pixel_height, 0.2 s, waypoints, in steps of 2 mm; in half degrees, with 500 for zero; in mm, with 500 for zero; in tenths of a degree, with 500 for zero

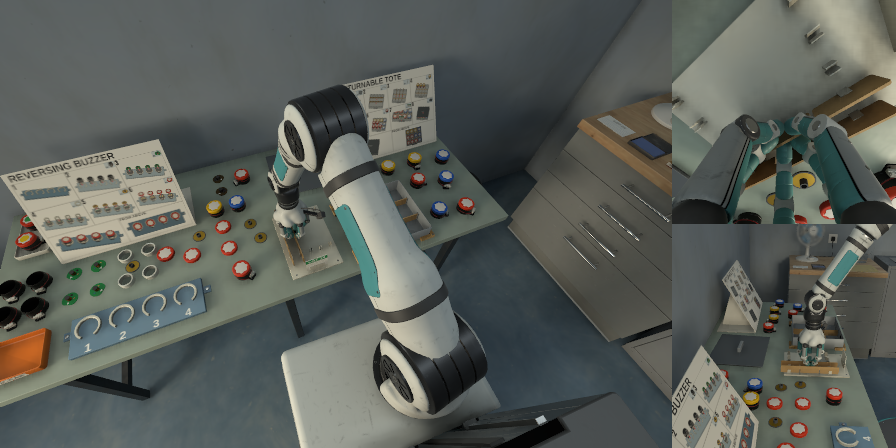R -138 850 572, 0 100 0, -93 0 -38, 12, tips 0 -13 146, 14 -5 147, 8 12 147, -8 12 147, -13 -5 147. Base. Camera 1687, 0 82 58, 100 0 0

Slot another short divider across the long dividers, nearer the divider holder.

R293230418500500500488t500503498i495502497m496494496r503495497l506503497
